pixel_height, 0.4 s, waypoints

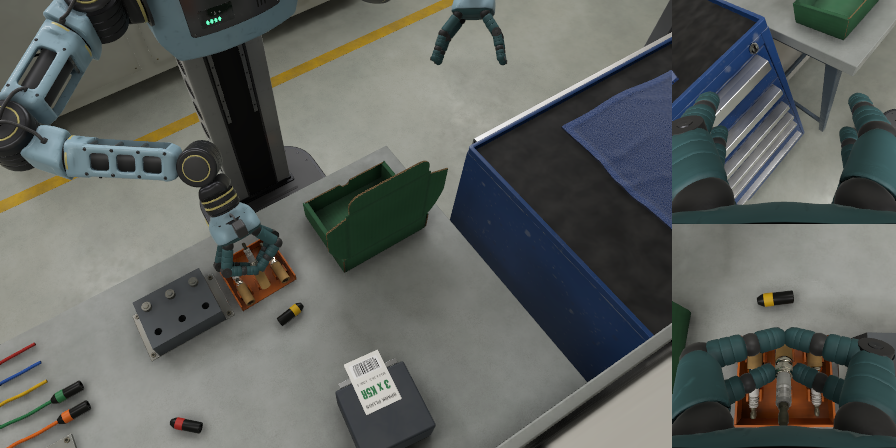R -176 872 422, 37 75 -55, -84 0 -55, 0, tips 19 -6 109, 19 7 109, -19 14 109, -19 -15 109. L 236 796 866, -10 60 -79, -93 22 29, 112, tips 19 66 131, 19 -66 131, -19 -66 131, -19 66 131. Base. Camera 935, -4 86 51, 100 5 0

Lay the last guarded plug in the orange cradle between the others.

R262278047499501500500t500501499i500498499m500498499r500502499 L468056140500500500500
